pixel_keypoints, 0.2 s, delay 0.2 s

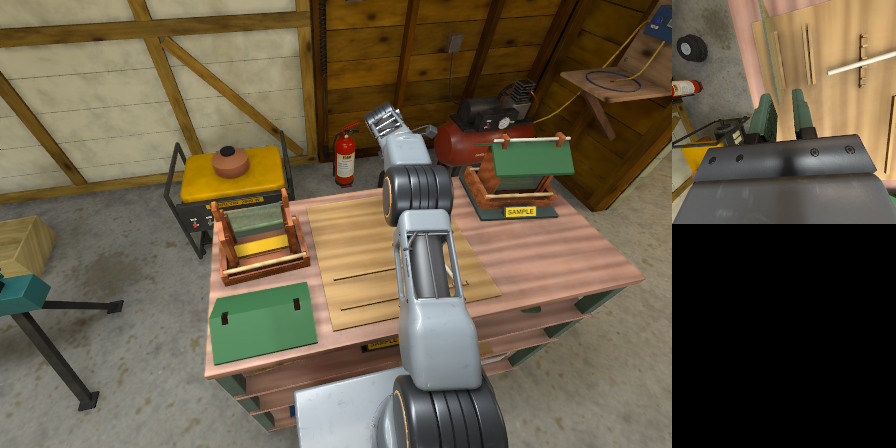R 202 -166 898, 47 47 75, 21 77 -61, 22. Base. Head -12 48. Camera 1600, 0 -67 -74

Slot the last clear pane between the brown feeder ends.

R576380537585411533590425534 B500500500
